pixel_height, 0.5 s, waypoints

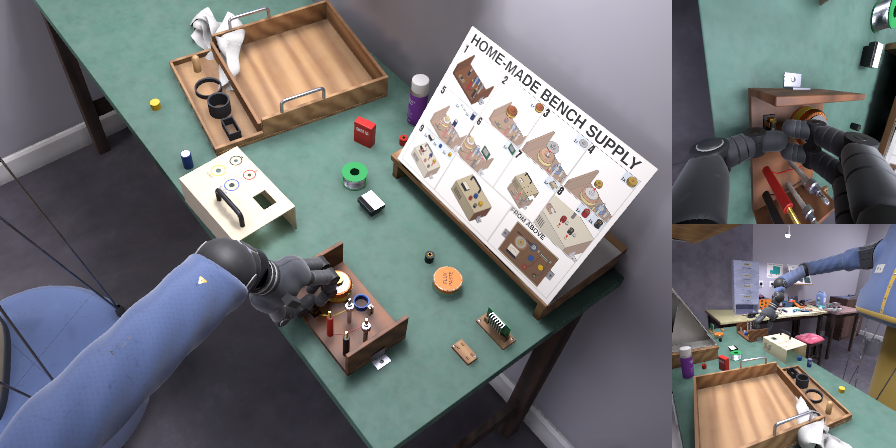R -38 1124 662, 43 85 30, 70 -52 49, 0, tips 0 -8 157, 15 7 159, -15 7 159. Base. Camera 1159, 0 80 59, 100 0 0

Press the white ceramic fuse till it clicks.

R315300024500500500500t500502499i500497499m500497499 B500500500
